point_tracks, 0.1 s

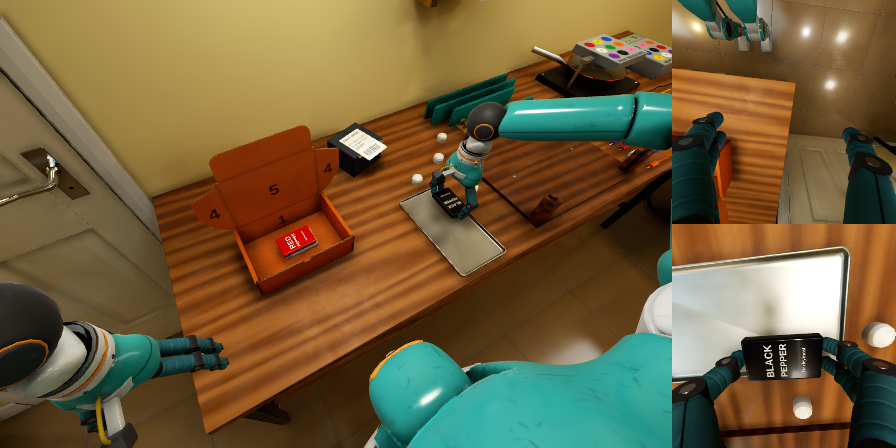R 291 -60 766, 1 58 82, -43 -73 52, 80, tips 0 -50 146, 12 47 147, -12 47 146. L -226 212 389, 2 59 81, -85 43 -29, 126, tips 0 75 146, 12 -74 147, -12 -74 147. Base. Camera 631, -1 -58 -82
0: (465.0, 164.9, 0.668)
1: (461.3, 213.4, 0.740)
2: (436.8, 186.4, 0.792)
3: (0.000, -0.050, 0.146)
4: (0.012, 0.047, 0.147)
5: (-0.012, 0.047, 0.146)
10: (101.1, 368.2, 0.292)
11: (100.8, 421.2, 0.368)
12: (215.9, 354.3, 0.410)
13: (0.000, 0.075, 0.146)
14: (0.012, -0.074, 0.147)
15: (-0.012, -0.074, 0.147)
base: (0.000, 0.000, 0.000)

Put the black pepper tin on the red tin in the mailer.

0: (471.7, 149.2, 0.630)
1: (465.2, 199.7, 0.706)
2: (442.8, 176.3, 0.750)
3: (0.000, -0.031, 0.145)
4: (0.012, 0.033, 0.146)
5: (-0.012, 0.033, 0.146)
10: (100.8, 368.7, 0.291)
11: (100.6, 421.6, 0.367)
12: (215.8, 354.6, 0.410)
13: (0.000, 0.075, 0.145)
14: (0.012, -0.074, 0.146)
15: (-0.012, -0.074, 0.146)
